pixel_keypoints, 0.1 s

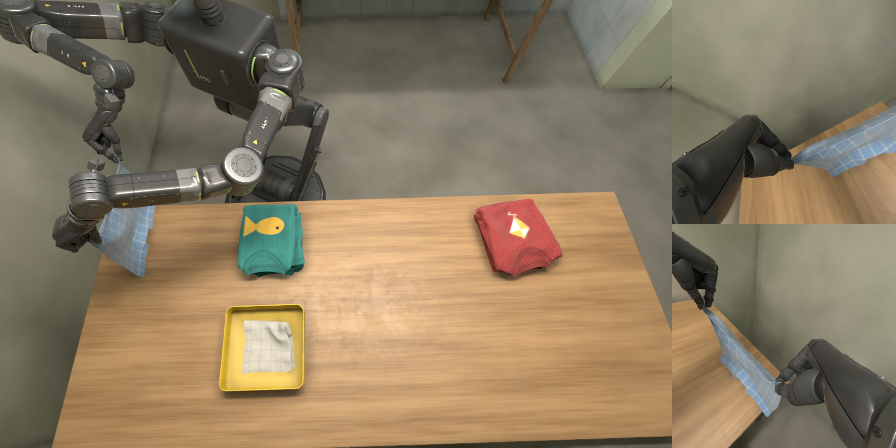R -608 -182 994, 15 71 69, -89 40 -21, 0, tips 13 40 125, 17 50 125, 6 45 63, -10 43 56, -22 42 51. L -594 38 882, -2 49 87, 99 -13 9, 0, tips 14 -40 126, 16 -53 126, 6 -45 63, -10 -43 56, -22 -42 51. Base. Camera 1074, -1 -42 -91

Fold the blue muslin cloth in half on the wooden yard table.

R263342506293399506283404504t504522491i503479491m500499500r500500500l501500501 L238485506271522506263523505t504474490i505524489m500500500r500500500l500500500 B500500500
